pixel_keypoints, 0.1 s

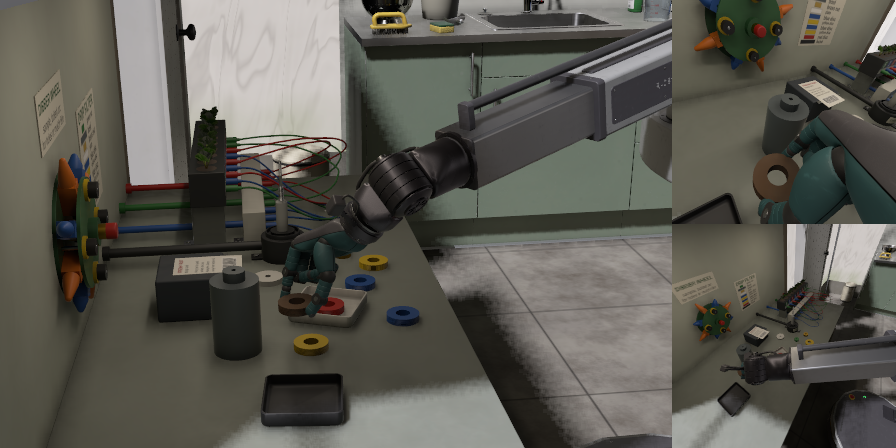R -54 109 1402, -31 95 4, -62 -23 75, 26, tips 15 14 122, 15 78 123, 7 32 70, -8 28 64, -17 31 56. Camera 1486, -2 -94 -33

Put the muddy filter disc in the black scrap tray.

R491533466471661470458651462t500517496i502483498m500499501r500501499l501500500
